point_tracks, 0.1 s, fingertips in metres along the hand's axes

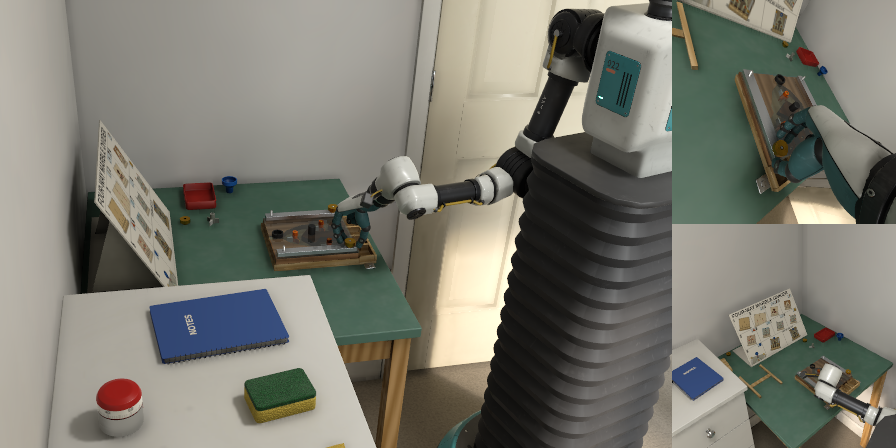R 34 38 1811, -6 87 49, -82 -32 47, 31, tips 14 24 124, 24 69 126, 6 69 125, -10 40 61, -22 39 56. Base. Camera 978, 6 -87 -49
0: (352.8, 193.6, 1.752)
1: (358.5, 242.6, 1.799)
2: (340.5, 235.5, 1.823)
3 thumb: (0.014, 0.024, 0.124)
4 index: (0.024, 0.069, 0.126)
5 middle: (0.006, 0.069, 0.125)
6 ring: (-0.010, 0.040, 0.061)
7 little: (-0.022, 0.039, 0.056)
base: (0.000, 0.000, 0.000)

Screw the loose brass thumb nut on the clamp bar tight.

0: (353.0, 193.8, 1.752)
1: (358.0, 242.8, 1.799)
2: (340.5, 235.9, 1.822)
6 ring: (-0.010, 0.040, 0.063)
7 little: (-0.021, 0.039, 0.057)
